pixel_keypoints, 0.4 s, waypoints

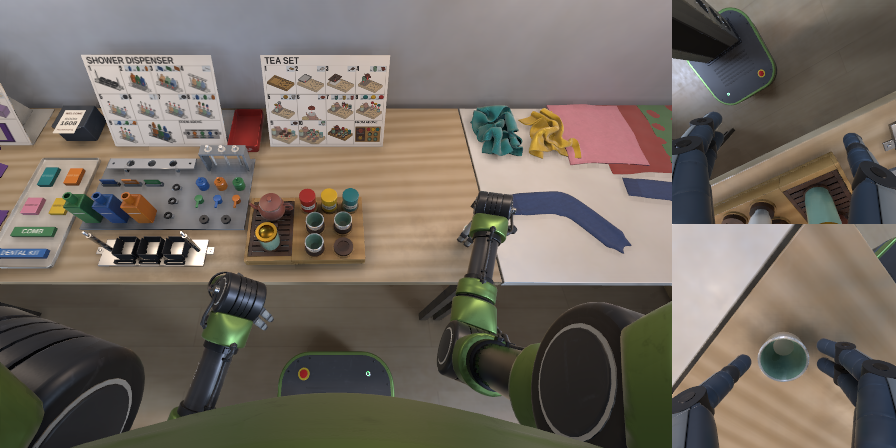R 417 22 951, 0 47 88, -67 65 -35, 72, tips 0 -45 145, 12 44 147, -12 44 147. L -230 201 773, 0 47 88, -82 -51 27, 126, tips 0 75 145, 12 -74 146, -12 -74 146. Base. Head 0 62. Camera 1694, 0 -47 -88

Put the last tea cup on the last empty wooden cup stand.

R650480505640497502626523506t500505500i500495500m500495500 Lt500501500i500500500m500500500 B500500500 E500500
